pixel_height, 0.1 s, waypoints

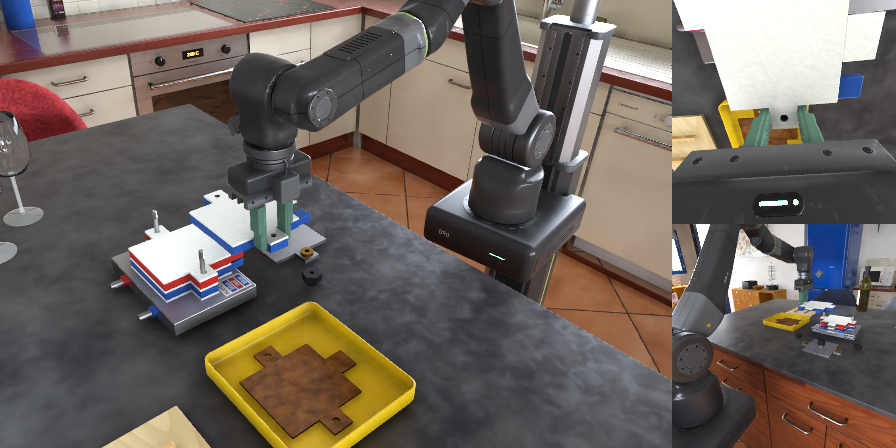R -76 475 718, 0 100 -1, 74 0 67, 32. Base. Camera 628, 2 53 85, 100 -4 0

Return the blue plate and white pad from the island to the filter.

R243232153501500501490 B500500500
